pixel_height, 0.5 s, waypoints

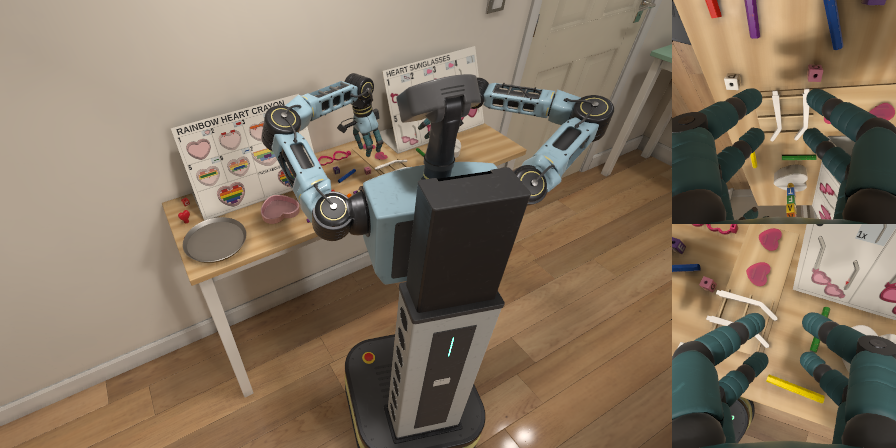R 281 756 1268, -46 77 44, 69 0 72, 28, tips 19 -22 131, 19 22 131, -19 22 131, -19 -22 131. L 79 780 1205, 16 99 7, -43 0 90, 33, tips 19 25 131, 19 -25 131, -19 -25 131, -19 25 131. Base. Camera 923, -3 68 73, 100 4 0

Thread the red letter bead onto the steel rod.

R428128167500500500501t500500500i500500500m500500500r500500500 L368146143500500500499t500499500i500500500m500500500r500500500 B480648548
